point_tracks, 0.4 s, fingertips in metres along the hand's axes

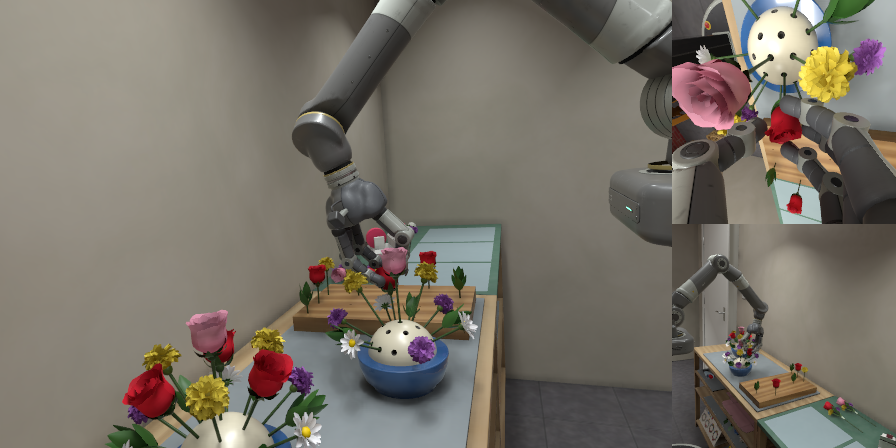R 90 82 862, 42 89 19, -82 28 50, 39, tips 0 -31 175, 30 4 177, 0 30 178, -30 7 177. Base. Camera 426, -9 -98 -16
0: (356.7, 209.7, 0.839)
1: (397.5, 263.7, 0.847)
2: (370.0, 271.1, 0.877)
3 thumb: (0.000, -0.031, 0.175)
4 index: (0.030, 0.004, 0.177)
5 middle: (0.000, 0.030, 0.178)
6 ring: (-0.030, 0.007, 0.177)
base: (0.000, 0.000, 0.000)

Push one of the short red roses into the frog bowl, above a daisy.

0: (357.0, 210.3, 0.839)
1: (404.8, 262.5, 0.840)
2: (364.1, 273.4, 0.884)
3 thumb: (0.000, -0.044, 0.176)
4 index: (0.030, 0.036, 0.177)
5 middle: (0.000, 0.045, 0.178)
6 ring: (-0.030, 0.042, 0.177)
